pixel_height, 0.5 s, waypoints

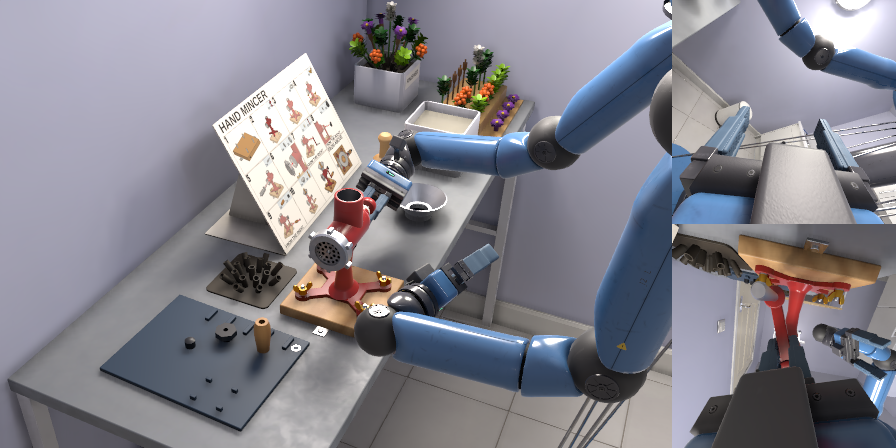R 62 775 1194, -46 20 -86, 85 36 -37, 17. L 236 744 989, 72 0 69, 37 -85 -38, 94. Base. Camera 901, 1 55 83, 100 -1 0

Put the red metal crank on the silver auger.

R360216126500500500483 L471268156500500500500 B500500500
